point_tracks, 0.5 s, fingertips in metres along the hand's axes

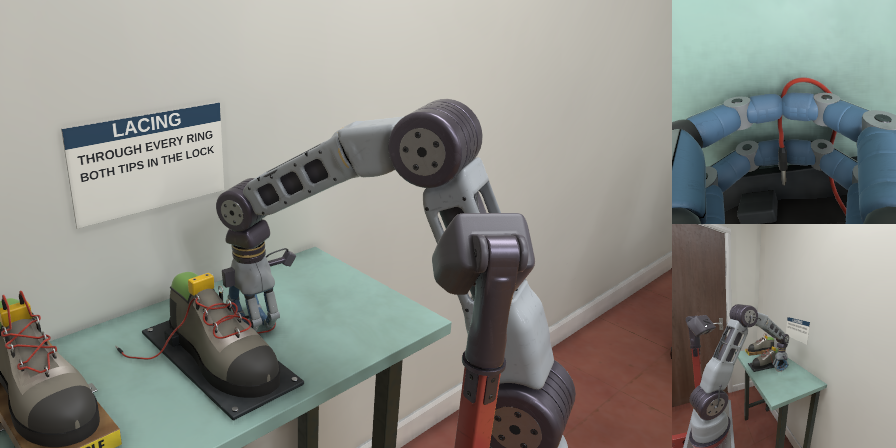R -154 192 1259, 1 90 44, 54 36 -76, 0, tips 18 -7 131, 18 5 131, -18 5 128, -18 -5 128. Base. Camera 697, 2 -91 -41
0: (249.4, 269.3, 1.206)
1: (251.4, 321.7, 1.266)
2: (256.1, 326.8, 1.251)
3 thumb: (0.018, -0.007, 0.131)
4 index: (0.018, 0.005, 0.131)
5 middle: (-0.018, 0.005, 0.128)
6 ring: (-0.018, -0.005, 0.128)
base: (0.000, 0.000, 0.000)

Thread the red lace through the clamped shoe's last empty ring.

0: (249.4, 269.5, 1.207)
1: (251.4, 321.9, 1.267)
2: (256.1, 327.0, 1.252)
3 thumb: (0.018, 0.008, 0.120)
4 index: (0.018, -0.017, 0.113)
5 middle: (-0.018, -0.011, 0.116)
6 ring: (-0.018, 0.012, 0.116)
